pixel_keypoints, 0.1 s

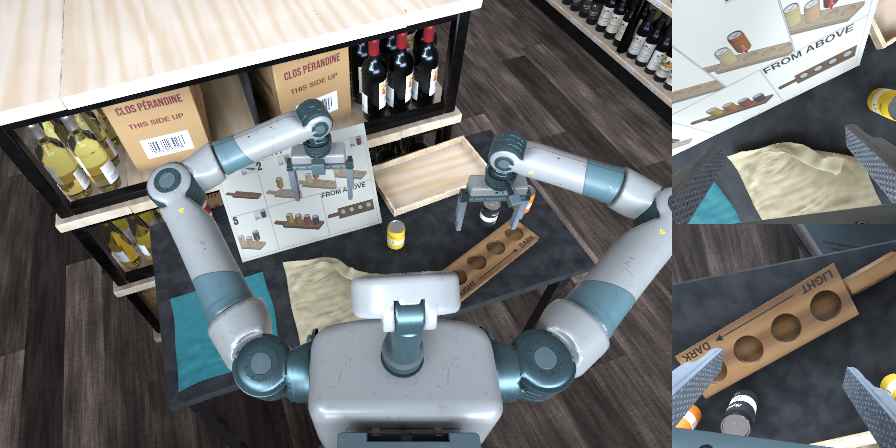R 386 0 1262, 6 60 80, -100 2 6, 128. L -32 -79 1299, 6 60 80, 100 -3 -6, 128. Base. Camera 1205, -7 -60 -80

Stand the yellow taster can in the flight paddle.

R657453500
